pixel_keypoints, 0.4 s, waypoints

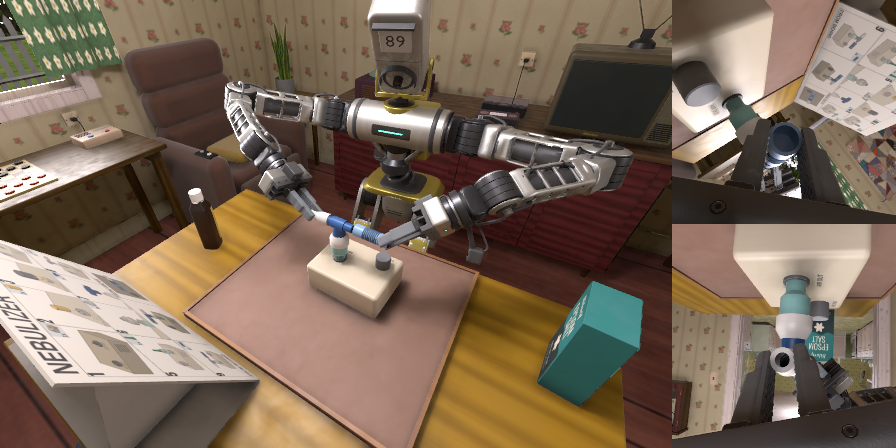R -51 -25 688, 64 74 -20, 58 -29 76, 17. L 97 34 601, -85 42 32, -43 -19 -88, 24. Base. Camera 584, -3 -79 -62

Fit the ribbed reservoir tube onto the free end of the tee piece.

R443424500471485505480480496 L605485509544522517550526502 B499500500
